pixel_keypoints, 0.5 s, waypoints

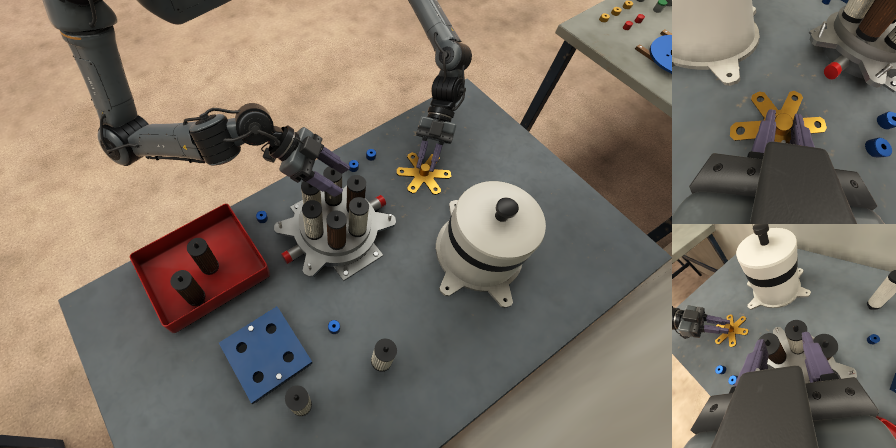R 5 -96 928, 78 46 43, -25 85 -46, 50. L 243 -157 1181, -25 96 13, -95 -27 16, 25. Base. Camera 994, -1 -48 -88

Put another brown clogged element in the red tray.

R484351530523406526502435535 L601346501584411499591414502 B500500500
